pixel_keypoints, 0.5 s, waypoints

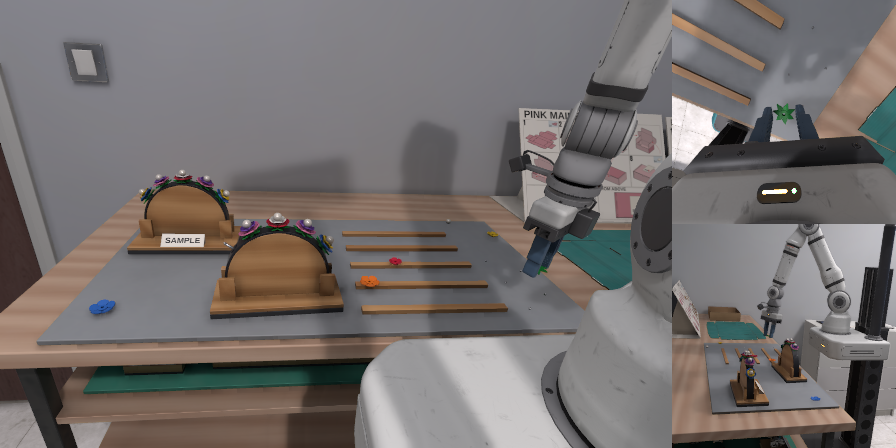R 331 66 605, -8 86 50, 79 -25 56, 33. Base. Camera 367, 5 -91 -41

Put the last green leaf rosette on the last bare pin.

R613352422613482397625464408
